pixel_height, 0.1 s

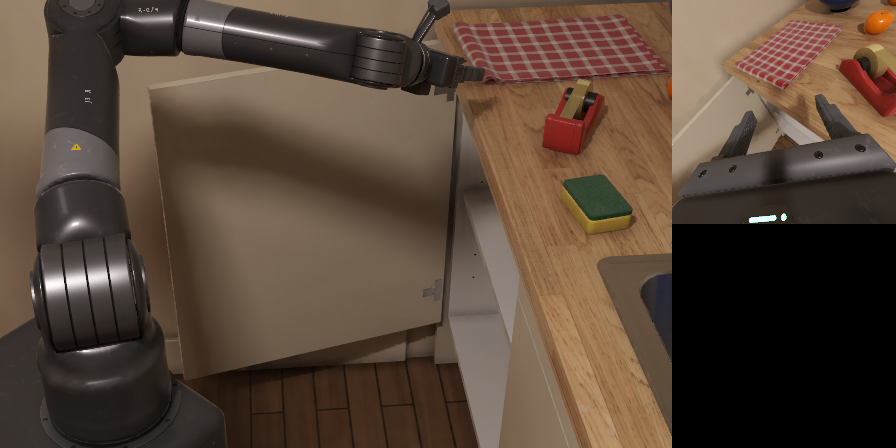R 175 778 1484, 54 43 72, 81 -3 -59, 85. Camera 1260, 0 59 81, 100 1 0

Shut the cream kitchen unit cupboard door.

R415064473507508497460
